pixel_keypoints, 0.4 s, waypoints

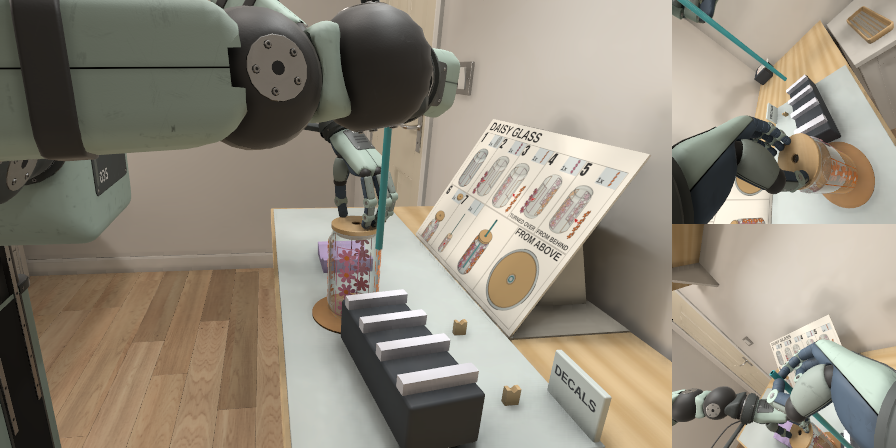R 56 -152 448, -32 -30 90, 94 1 34, 0, tips 15 30 90, 16 44 92, 5 38 53, -8 36 47. L 28 -13 630, -3 95 32, -63 -27 73, 41, tips 13 -13 105, 18 -66 106, 3 -67 105, -11 -68 102. Base. Camera 356, 3 -95 -32

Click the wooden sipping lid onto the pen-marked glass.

R590282716532274666547277664t501505498i501494496m500500500r500500500 L513323538493442543527458531t500506501i500493500m500494500r500496500 B500500500
